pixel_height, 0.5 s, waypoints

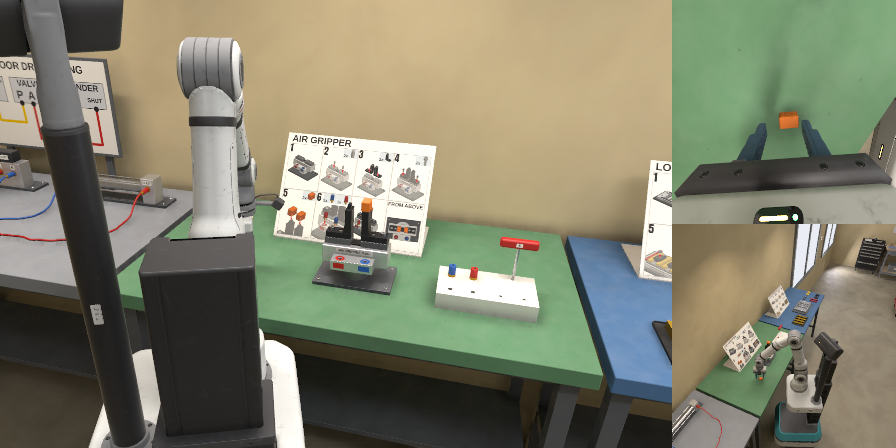R -212 631 1121, 0 100 0, 14 0 -99, 50. Base. Camera 678, 1 43 90, 100 -2 0

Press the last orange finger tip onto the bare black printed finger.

R245267019500500500500 B501500500
